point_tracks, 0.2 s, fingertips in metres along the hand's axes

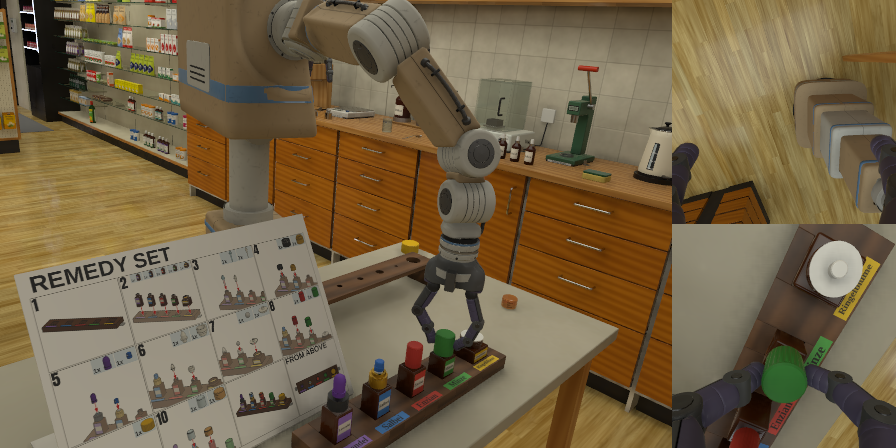R 178 187 895, -7 94 33, 92 19 -35, 25, tips 0 -21 145, 0 21 146. L -54 -467 1720, -7 94 33, 47 32 -82, 126, tips 0 75 146, 0 -74 147. Base. Camera 547, 6 -94 -33
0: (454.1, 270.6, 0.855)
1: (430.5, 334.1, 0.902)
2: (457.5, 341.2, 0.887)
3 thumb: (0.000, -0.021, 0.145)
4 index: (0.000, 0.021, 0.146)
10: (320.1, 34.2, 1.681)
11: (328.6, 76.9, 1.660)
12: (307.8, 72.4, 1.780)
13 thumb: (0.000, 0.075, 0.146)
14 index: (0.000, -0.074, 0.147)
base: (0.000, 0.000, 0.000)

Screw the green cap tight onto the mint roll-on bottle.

0: (454.4, 270.2, 0.855)
1: (435.1, 334.7, 0.900)
2: (453.2, 339.6, 0.889)
3 thumb: (0.000, -0.014, 0.143)
4 index: (0.000, 0.010, 0.142)
10: (320.1, 34.2, 1.681)
11: (328.6, 76.9, 1.660)
12: (307.9, 72.4, 1.780)
